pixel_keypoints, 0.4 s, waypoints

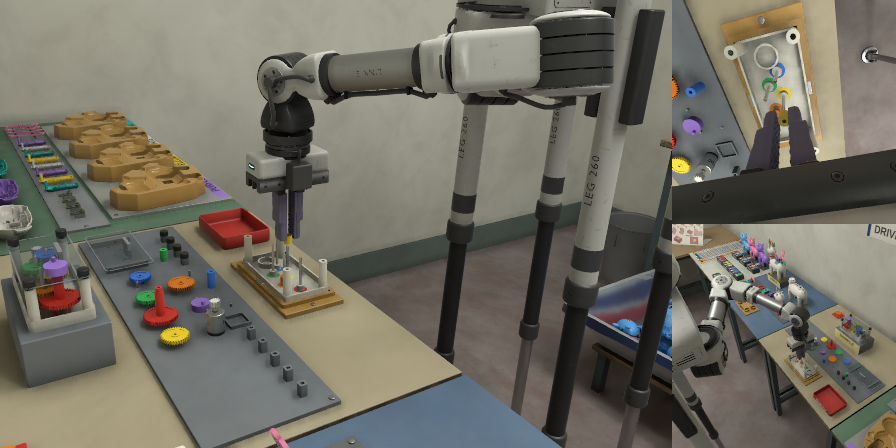R -72 10 965, -3 93 37, 85 -17 49, 11. Base. Camera 457, 3 -93 -38

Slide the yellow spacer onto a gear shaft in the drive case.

R451399504445517506457512501
